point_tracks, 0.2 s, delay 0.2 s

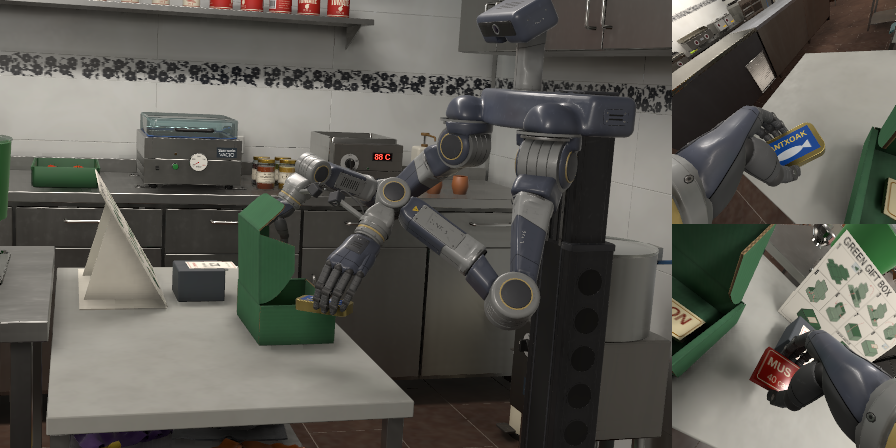R -165 77 2243, -5 99 16, -94 1 -35, 54, tips 16 11 124, 21 80 125, 4 80 126, -13 80 121, -27 77 109. L -15 145 1797, -32 92 23, 40 -9 91, 53, tips 15 -12 125, 21 -80 126, 4 -80 125, -13 -79 121, -28 -76 109. Base. Camera 544, 5 -99 -16
0: (266.8, 205.2, 2.224)
1: (280.0, 255.1, 2.256)
2: (249.9, 255.8, 2.230)
3: (0.016, 0.011, 0.124)
4: (0.021, 0.080, 0.125)
5: (0.004, 0.080, 0.126)
6: (-0.013, 0.080, 0.121)
7: (-0.027, 0.077, 0.109)
10: (347.7, 241.8, 1.769)
11: (334.8, 296.6, 1.830)
12: (319.0, 302.9, 1.763)
13: (0.015, -0.012, 0.125)
14: (0.021, -0.080, 0.126)
15: (0.004, -0.080, 0.125)
16: (-0.013, -0.079, 0.121)
17: (-0.028, -0.076, 0.109)
base: (0.000, 0.000, 0.000)

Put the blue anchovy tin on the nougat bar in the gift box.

0: (266.8, 205.1, 2.224)
1: (277.0, 255.0, 2.253)
2: (253.0, 255.6, 2.233)
3: (0.016, 0.031, 0.122)
4: (0.021, 0.069, 0.124)
5: (0.004, 0.074, 0.124)
6: (-0.013, 0.077, 0.121)
7: (-0.027, 0.076, 0.109)
10: (348.3, 230.4, 1.870)
11: (342.7, 283.3, 1.929)
12: (322.0, 285.9, 1.888)
13: (0.016, -0.032, 0.122)
14: (0.021, -0.069, 0.124)
15: (0.004, -0.073, 0.124)
16: (-0.013, -0.078, 0.121)
